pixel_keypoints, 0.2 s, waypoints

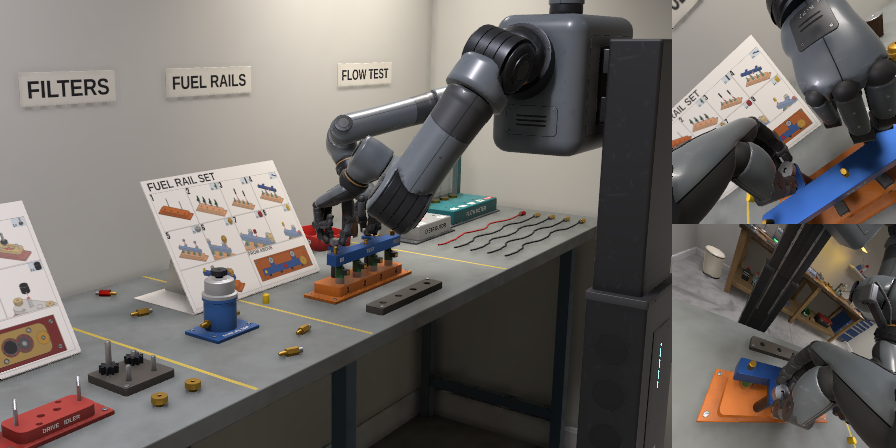R 75 9 1949, 0 97 22, 46 20 -86, 18, tips 16 30 123, 25 65 124, 6 64 125, -13 40 64. L -1 31 1847, 0 98 21, 81 12 -58, 18, tips 17 -29 124, 25 -63 125, 6 -63 125, -13 -40 65. Base. Camera 544, 0 -98 -21

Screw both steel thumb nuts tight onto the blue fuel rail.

R531430500530503497531505503t501510497i500495499m500493498r500500497 L499439499501520500497517499t501490498i500505499m500504498r500500497 B500500500
